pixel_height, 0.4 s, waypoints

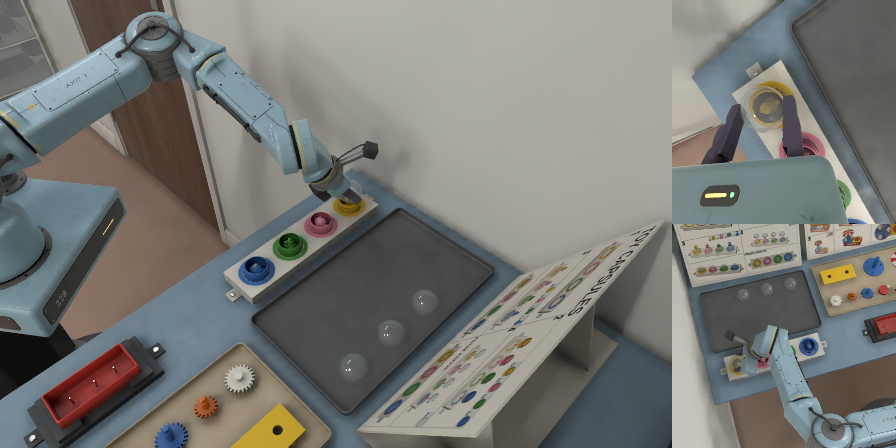R 30 676 740, 54 81 24, 41 0 -91, 45. Base. Camera 742, -1 71 70, 100 1 0

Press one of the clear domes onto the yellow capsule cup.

R353197062500500500491 B500500500
